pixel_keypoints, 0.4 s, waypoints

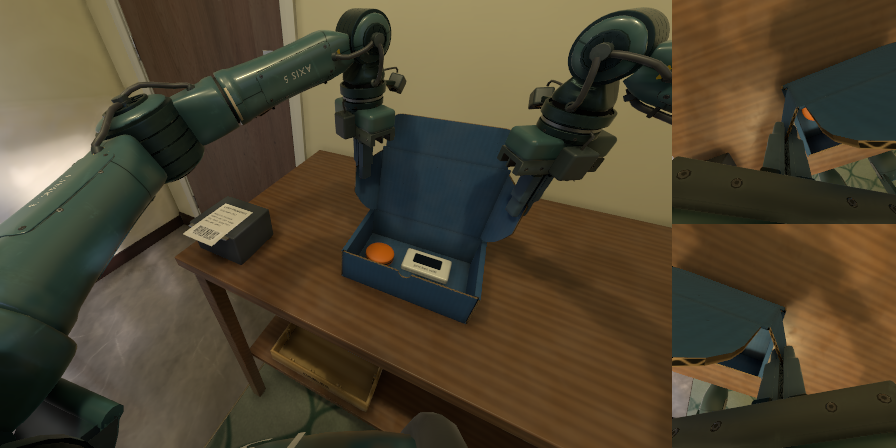R 280 -27 417, -1 73 68, 99 -6 9, 2. L 51 -101 510, 7 75 66, 48 55 -68, 2. Base. Head 18 39. Camera 418, 0 -78 -63

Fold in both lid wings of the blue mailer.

R714367483665475500678477489 L530328466532427487526423475 B500500500
